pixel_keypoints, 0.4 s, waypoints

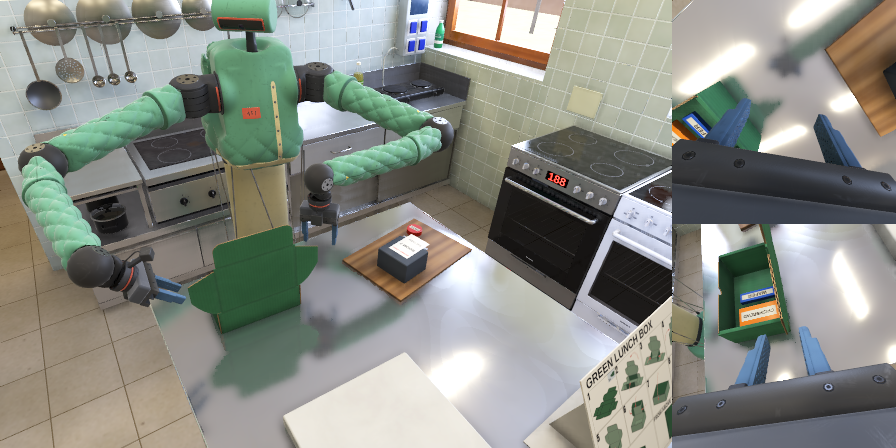R -387 169 1058, 62 37 69, 48 50 -72, 36. L -49 45 1334, -1 83 56, 98 12 -16, 78. Base. Camera 938, 1 -82 -57

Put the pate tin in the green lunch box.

R295580500339591500344612500 L521455551532511537507495559 B500500500
